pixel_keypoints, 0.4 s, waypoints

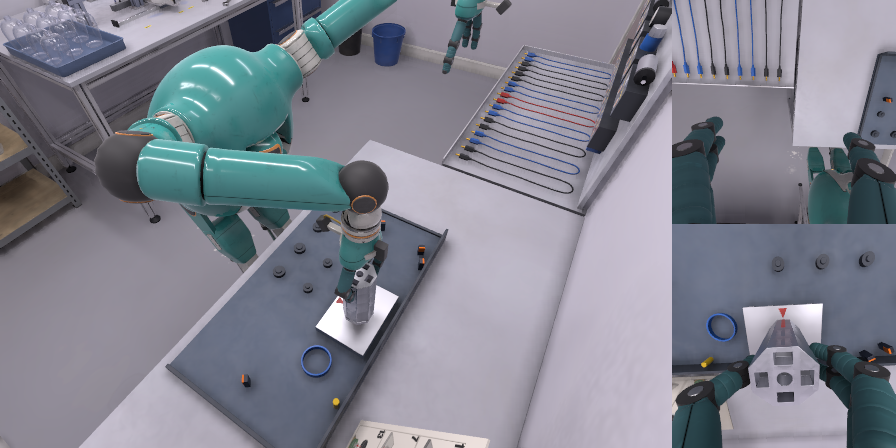R 43 105 688, 3 66 75, 54 -64 54, 52, tips 0 -34 145, 12 35 147, -12 35 146. L 296 -409 910, 2 65 76, -55 64 -54, 126, tips 0 75 145, 12 -74 147, -12 -74 147. Base. Camera 728, -2 -65 -76

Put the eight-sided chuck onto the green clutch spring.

R523524501513603506530566498t500502499i500498500m500498500 L633164500 B500500500
